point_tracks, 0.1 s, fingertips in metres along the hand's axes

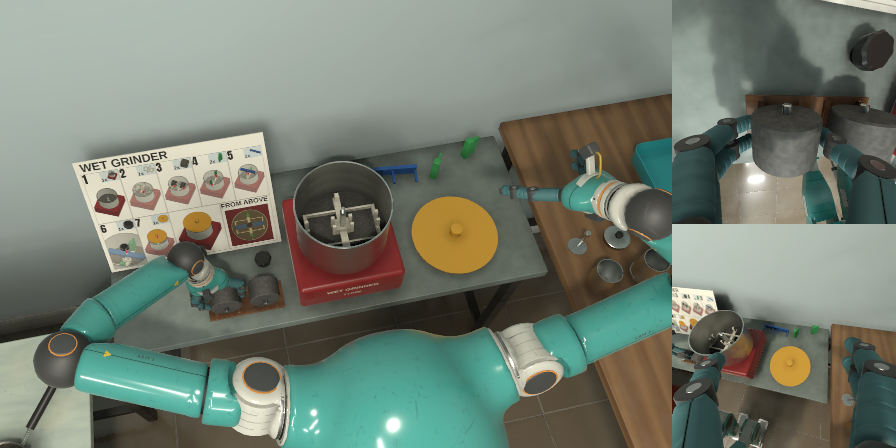R 361 -84 1070, -35 -30 88, 90 -37 23, 126, tips 0 -75 146, 12 74 147, -12 74 147. L -262 172 1436, 16 43 89, 97 -26 -5, 65, tips 0 43 145, 12 -39 146, -12 -39 147. Base. Camera 1402, 1 -46 -89
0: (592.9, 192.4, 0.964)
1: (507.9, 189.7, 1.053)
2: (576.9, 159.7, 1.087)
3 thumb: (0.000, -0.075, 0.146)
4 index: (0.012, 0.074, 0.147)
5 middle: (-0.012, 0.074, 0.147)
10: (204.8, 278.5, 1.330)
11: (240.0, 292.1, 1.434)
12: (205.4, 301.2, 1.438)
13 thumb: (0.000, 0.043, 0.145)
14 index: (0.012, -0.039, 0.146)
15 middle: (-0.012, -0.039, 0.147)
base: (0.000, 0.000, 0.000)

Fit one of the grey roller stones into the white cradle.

0: (593.0, 192.5, 0.964)
1: (507.9, 189.7, 1.053)
2: (577.0, 159.7, 1.087)
10: (203.5, 276.6, 1.321)
11: (235.9, 291.2, 1.426)
12: (207.3, 298.7, 1.429)
13 thumb: (0.000, 0.013, 0.139)
14 index: (0.012, -0.014, 0.141)
15 middle: (-0.012, -0.015, 0.142)
